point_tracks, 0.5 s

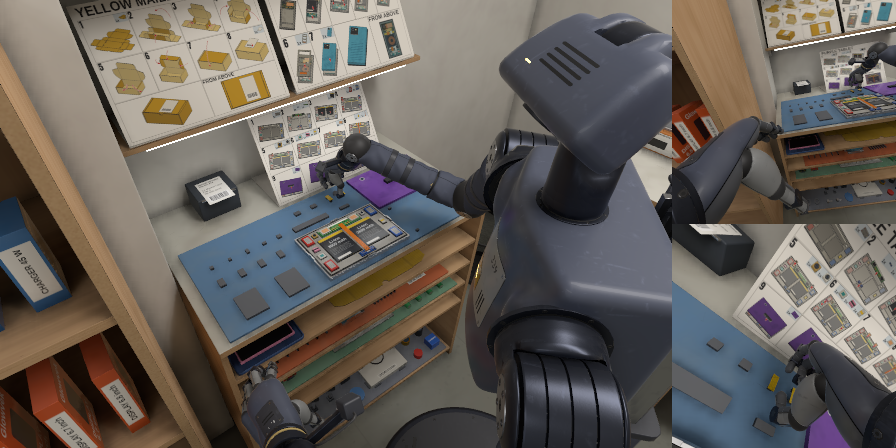R -14 -92 1298, 4 76 65, -60 -51 62, 18, tips 17 24 106, 17 70 107, 7 44 74, -10 41 66, -22 39 60. L -69 276 710, 19 27 94, 72 61 -32, 96, tips 15 12 123, 21 -106 124, 4 -106 125, -13 -107 122, -28 -104 102. Camera 817, -4 -75 -66
0: (328.3, 157.0, 1.220)
1: (334.0, 194.8, 1.287)
2: (326.4, 188.9, 1.310)
3: (0.017, 0.024, 0.106)
4: (0.017, 0.070, 0.107)
5: (0.007, 0.044, 0.074)
6: (-0.010, 0.041, 0.066)
7: (-0.022, 0.039, 0.060)
10: (267.2, 402.5, 0.597)
11: (317.8, 421.1, 0.692)
12: (268.1, 368.1, 0.729)
13: (0.015, 0.012, 0.123)
14: (0.021, -0.106, 0.124)
15: (0.004, -0.106, 0.125)
16: (-0.013, -0.107, 0.122)
17: (-0.028, -0.104, 0.102)

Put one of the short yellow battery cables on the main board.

0: (328.3, 156.9, 1.222)
1: (334.0, 194.7, 1.288)
2: (326.7, 188.5, 1.312)
4: (0.017, 0.069, 0.107)
10: (267.3, 402.7, 0.597)
11: (318.0, 421.2, 0.692)
12: (268.1, 368.3, 0.729)
